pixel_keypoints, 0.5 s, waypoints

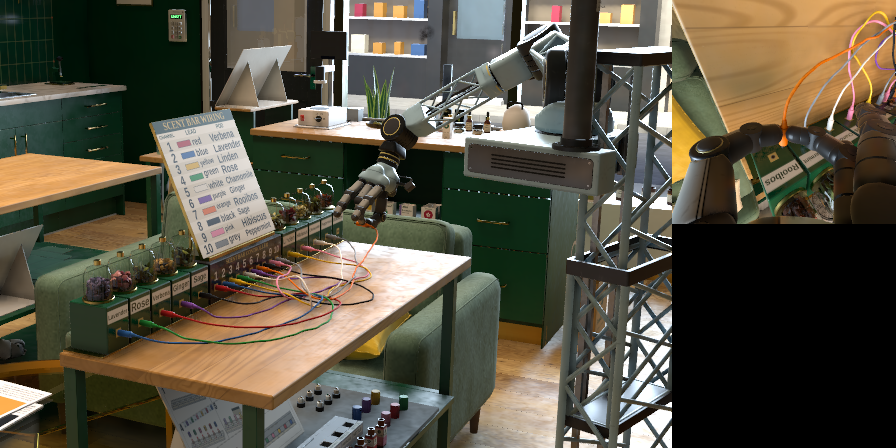R 74 2 2808, -37 92 -16, -46 -32 -83, 3, tips 0 -14 157, 30 101 174, 0 12 160, -30 94 176. Base. Camera 1569, 2 -98 -22

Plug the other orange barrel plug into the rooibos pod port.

R530453513517513509515511511t500515490m500477485r500500500 B500500500
